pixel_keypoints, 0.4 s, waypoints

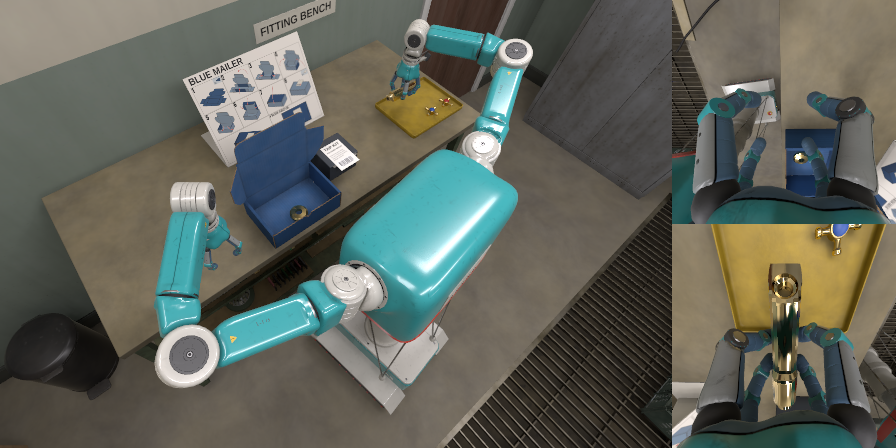R 240 -475 1306, -5 51 86, -9 85 -52, 31, tips 0 -21 123, 24 0 122, 0 24 123, -21 0 122. L -287 63 887, -5 52 85, -99 -11 2, 68, tips 0 41 123, 40 0 123, 0 -40 123, -40 0 123. Base. Camera 1820, 3 -52 -85

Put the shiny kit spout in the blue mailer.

R554295438547333440547344445t500524486i468501480m500466479r531501480 L370499500363534500401540500t500500500i501500500m500499500r499500500 B500500500
